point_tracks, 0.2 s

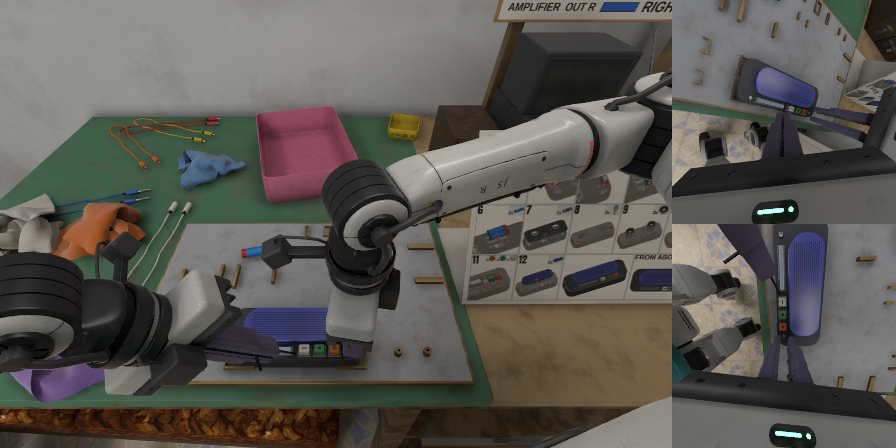R 24 166 461, 0 71 71, 17 -70 69, 14. L -92 164 426, 48 41 78, 74 -66 -11, 2. Base. Head -19 45. Camera 521, 0 -71 -71
0: (355.8, 293.5, 0.376)
1: (350.6, 351.9, 0.449)
2: (353.8, 329.2, 0.473)
10: (189.3, 335.5, 0.333)
11: (270.9, 343.2, 0.425)
12: (258.7, 353.7, 0.427)
base: (0.000, 0.000, 0.000)
head: (-0.339, 0.787)

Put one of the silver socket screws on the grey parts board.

0: (355.7, 295.4, 0.379)
1: (350.5, 353.2, 0.452)
2: (353.7, 330.5, 0.476)
10: (190.5, 335.9, 0.335)
11: (270.2, 344.9, 0.427)
12: (259.1, 354.3, 0.429)
